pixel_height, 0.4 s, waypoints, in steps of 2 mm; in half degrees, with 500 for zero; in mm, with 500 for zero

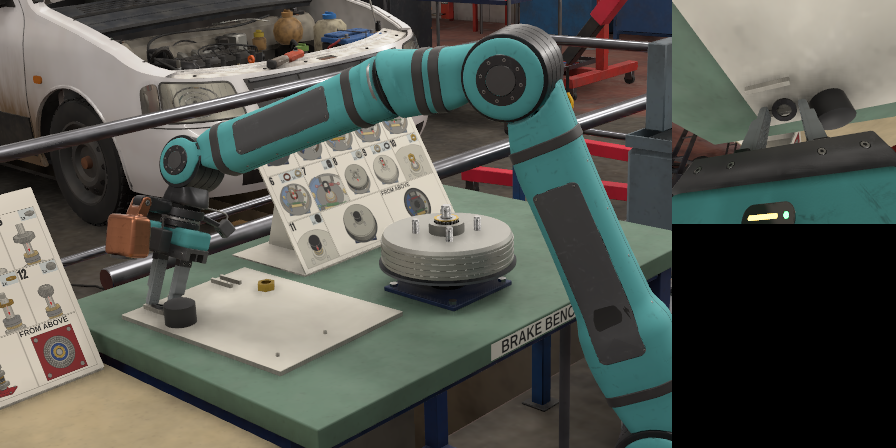R -310 641 1672, -26 92 -29, 74 0 -68, 40. Camera 1466, -2 30 95, 100 5 0

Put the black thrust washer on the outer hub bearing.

R163300412500500500488
